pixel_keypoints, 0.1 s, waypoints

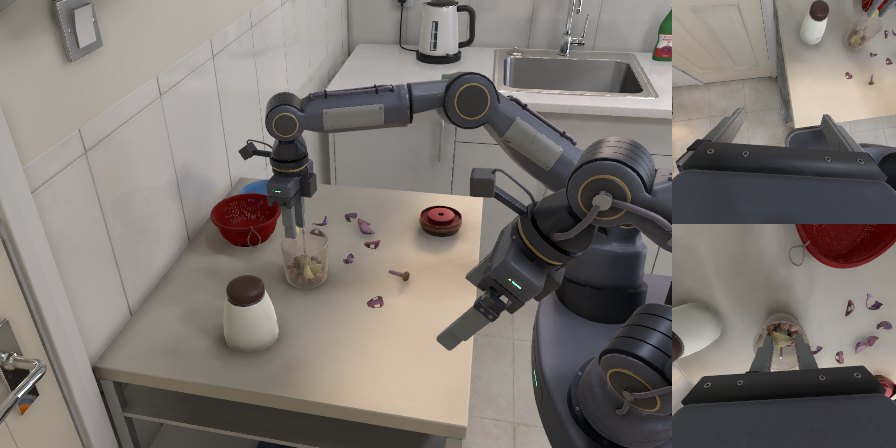R -78 5 1159, 4 85 53, 35 -51 79, 31. L 150 94 705, -46 60 65, 43 -50 76, 110. Base. Camera 1610, -3 -85 -53

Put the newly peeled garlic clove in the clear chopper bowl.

R453419500452515496464490504 L696531500641572500611671501 B500500500
